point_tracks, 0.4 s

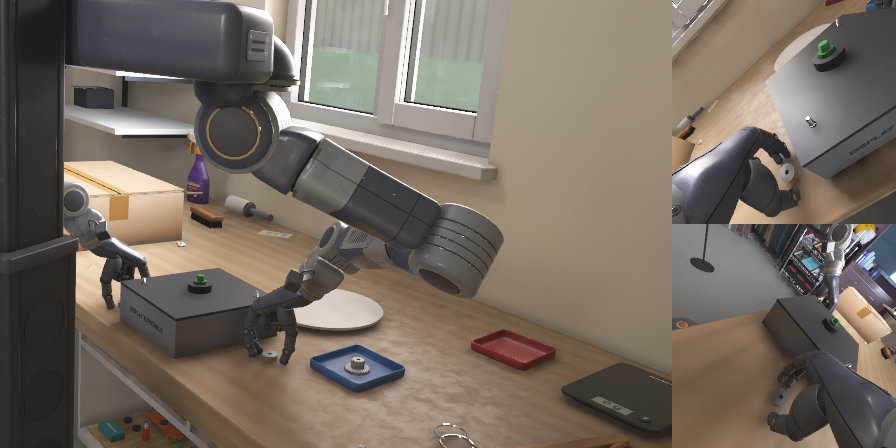R -112 219 1239, -9 97 23, -87 -19 45, 42, tips 15 18 125, 24 75 125, 6 75 125, -10 41 63, -22 40 56. L -411 149 1416, -9 97 23, -75 8 -65, 42, tips 15 -19 125, 24 -76 126, 6 -75 126, -10 -41 63, -22 -40 57. Base. Camera 523, 9 -97 -23
0: (274.2, 284.5, 1.211)
1: (284.3, 356.2, 1.225)
2: (254.1, 346.3, 1.252)
3: (0.015, 0.018, 0.125)
4: (0.024, 0.075, 0.125)
5: (0.006, 0.075, 0.125)
6: (-0.010, 0.041, 0.063)
7: (-0.022, 0.040, 0.056)
10: (125.6, 240.0, 1.389)
11: (108.7, 301.8, 1.396)
12: (138.5, 297.1, 1.436)
13: (0.015, -0.019, 0.125)
14: (0.024, -0.076, 0.126)
15: (0.006, -0.075, 0.126)
16: (-0.010, -0.041, 0.063)
17: (-0.022, -0.040, 0.057)
base: (0.000, 0.000, 0.000)

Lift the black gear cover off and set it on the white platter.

0: (274.1, 283.4, 1.210)
1: (284.9, 355.4, 1.224)
2: (253.3, 345.1, 1.253)
3: (0.015, 0.015, 0.125)
4: (0.024, 0.078, 0.125)
5: (0.006, 0.078, 0.125)
6: (-0.010, 0.041, 0.066)
7: (-0.021, 0.039, 0.060)
10: (125.8, 239.0, 1.388)
11: (108.8, 300.9, 1.395)
12: (138.9, 296.1, 1.435)
13: (0.015, -0.018, 0.125)
14: (0.023, -0.076, 0.126)
16: (-0.010, -0.041, 0.066)
17: (-0.021, -0.039, 0.059)
